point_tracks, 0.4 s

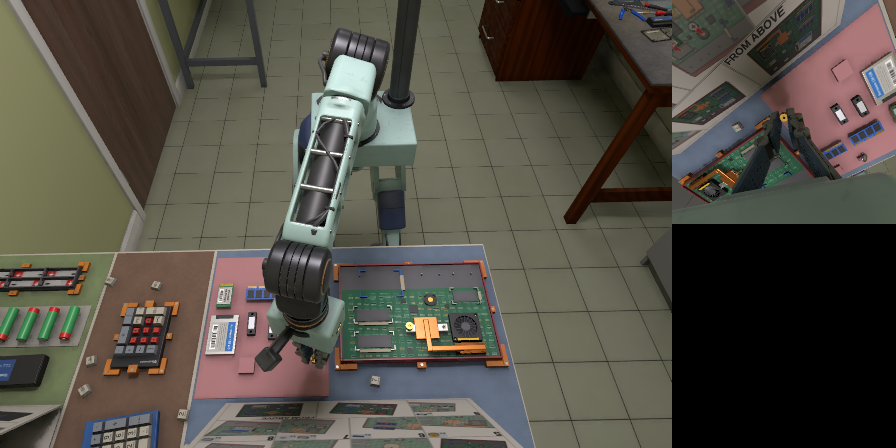R -38 223 750, 2 60 80, -93 -27 23, 12. Base. Camera 1648, -2 -60 -80
0: (307.8, 325.5, 0.653)
1: (321.7, 357.9, 0.746)
2: (304.1, 351.3, 0.753)
base: (0.000, 0.000, 0.000)

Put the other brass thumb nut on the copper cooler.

0: (333.3, 316.0, 0.652)
1: (342.8, 345.2, 0.749)
2: (327.2, 347.6, 0.747)
